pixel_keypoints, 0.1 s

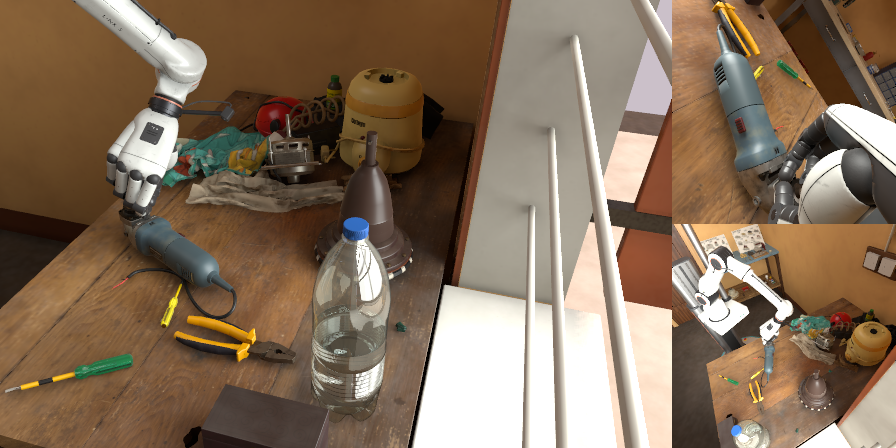R -379 -28 1232, -32 77 56, -13 55 -83, 0, tips 24 56 154, 27 77 156, 9 61 101, -14 57 90, -30 56 81. Base. Camera 1511, 3 -83 -56

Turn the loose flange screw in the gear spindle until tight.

R318407495313474500307481501t501506497i501496498m500500496r500500496l501501497 B500500500
